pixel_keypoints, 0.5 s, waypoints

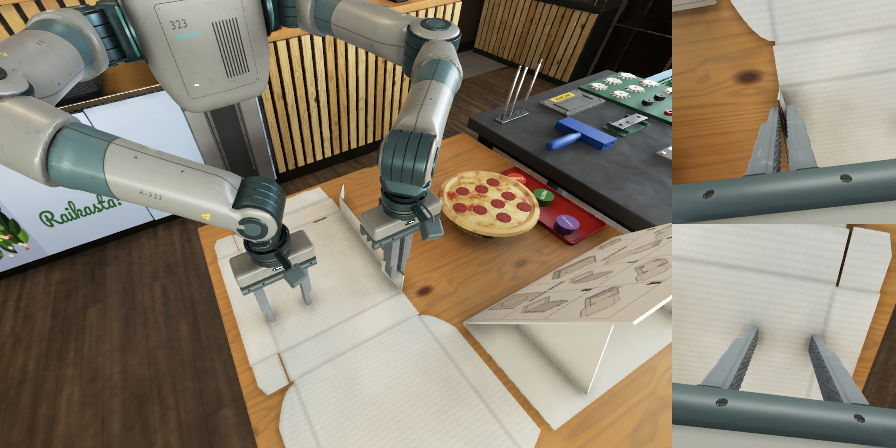R -92 159 628, 6 70 72, -89 36 -28, 65. L 116 87 634, 6 69 72, -89 36 -27, 8. Base. Camera 571, -6 -69 -72

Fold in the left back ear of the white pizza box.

R441572517474609515432639514 L555505499538576493563559506 B500500500
